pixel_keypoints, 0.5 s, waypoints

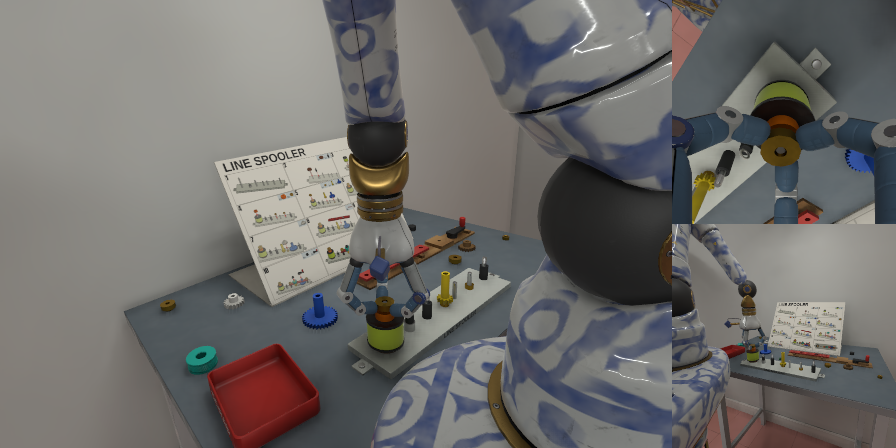R 69 126 542, 7 93 35, -79 -16 59, 22, tips 0 -20 132, 13 11 131, -17 12 132. Base. Camera 1185, -8 -94 -35

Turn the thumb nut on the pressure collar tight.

R545515499561635496533621502t500498500i502501500m498502500 B500500500
